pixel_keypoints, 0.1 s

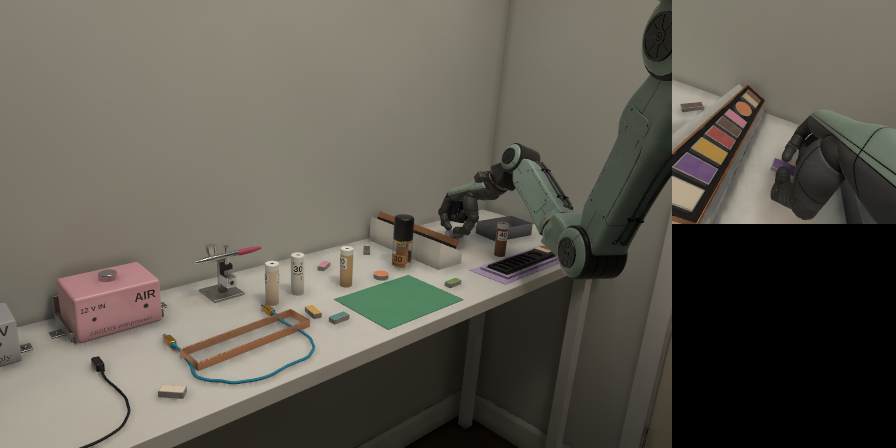R 304 23 1467, -25 94 24, -45 -34 82, 2, tips 22 39 129, 24 70 131, 8 52 83, -13 48 74. Base. Camera 1280, 3 -95 -31

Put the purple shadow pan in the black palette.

R636440472624507483620503479t501506497i501494497m500500497r500500498 B500500500
